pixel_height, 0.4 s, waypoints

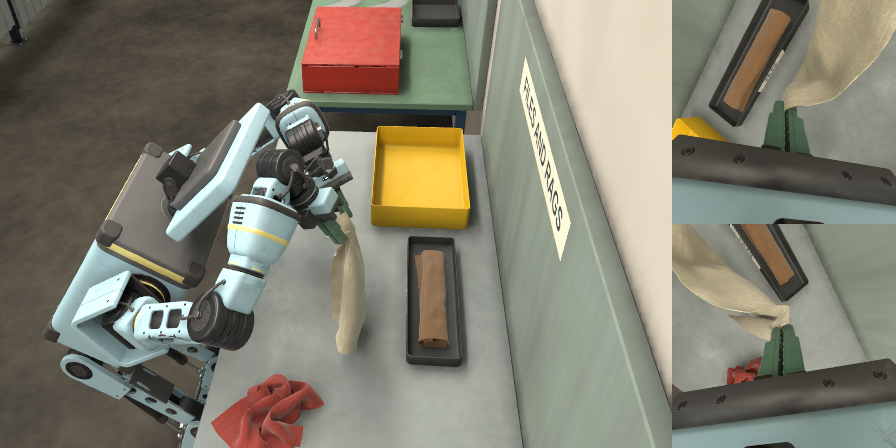R -18 918 1020, 51 86 -1, 78 -47 -43, 2. L -1 1021 1219, 45 84 -30, -89 38 -26, 2. Base. Camera 1276, -2 65 76, 100 3 0

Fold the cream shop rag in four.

R338235348487484499498 L347189295522509493498
